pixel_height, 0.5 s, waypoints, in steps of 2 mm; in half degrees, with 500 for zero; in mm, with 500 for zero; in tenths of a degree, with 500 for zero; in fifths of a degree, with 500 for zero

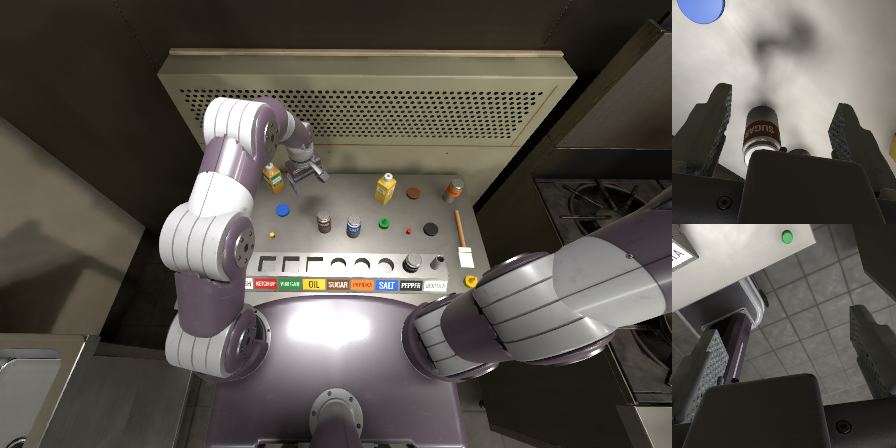R 457 615 156, 0 100 0, 97 0 -26, 94. L -93 668 536, 1 99 13, 82 -8 56, 75. Base. Head 0 60. Camera 1688, 0 87 50, 100 0 0

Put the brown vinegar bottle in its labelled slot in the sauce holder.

R530296536500500500500 L273163509507480518500 B500500500
